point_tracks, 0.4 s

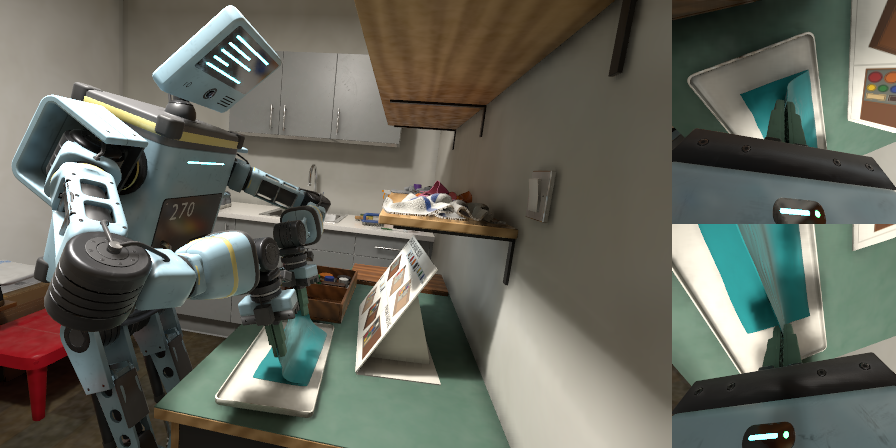R -119 264 770, 20 97 16, 97 -17 -16, 2. L -89 232 983, 16 99 5, 80 -10 -59, 2. Base. Camera 1259, 9 -98 -15
0: (265.7, 295.3, 0.751)
1: (273.7, 349.3, 0.772)
2: (283.6, 348.1, 0.768)
10: (294.5, 265.8, 0.977)
11: (305.0, 309.7, 0.976)
12: (298.8, 309.3, 0.990)
base: (0.000, 0.000, 0.000)

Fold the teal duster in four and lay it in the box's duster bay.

0: (251.5, 306.2, 0.758)
1: (265.2, 358.9, 0.777)
2: (273.9, 357.1, 0.774)
10: (283.2, 274.6, 0.986)
11: (297.4, 317.1, 0.985)
12: (292.0, 317.3, 0.997)
